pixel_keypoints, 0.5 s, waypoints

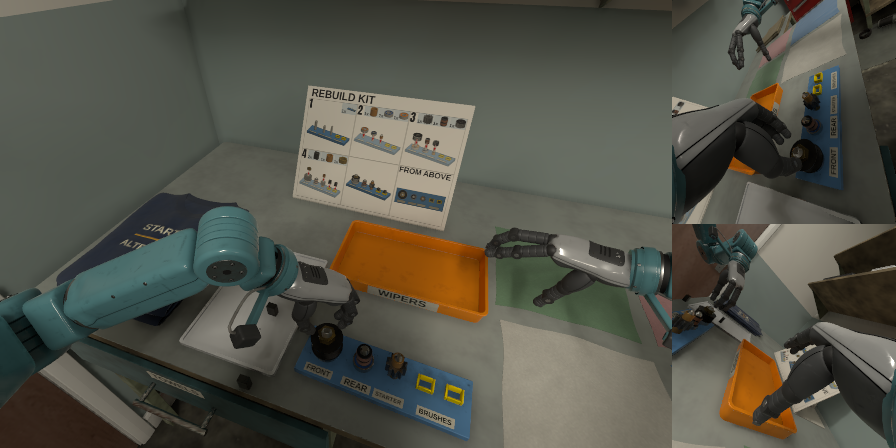R 296 84 521, -49 41 77, -69 -72 -5, 96, tips 15 -12 123, 21 106 124, 4 106 125. L -16 156 499, 0 74 67, -95 21 -23, 34, tips 15 -22 125, 21 -71 126, 4 -71 125. Base. Head 20 41. Camera 546, 0 -75 -66

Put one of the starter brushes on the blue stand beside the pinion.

R761537500t500500500i500500500 L445530588442621554464590589t500501500i500500500m500500500 B500500500
